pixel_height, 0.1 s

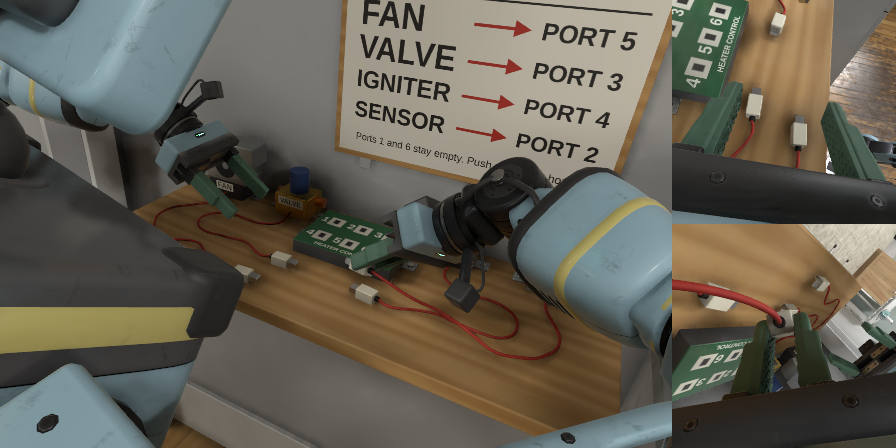R 58 348 523, -68 63 36, -72 -48 -50, 17. L -116 320 632, 73 57 -38, -47 0 -88, 64. Base. Camera 433, 2 49 87, 100 -5 0

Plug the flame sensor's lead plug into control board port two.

R366246095464533513483 L243197113 B500500500
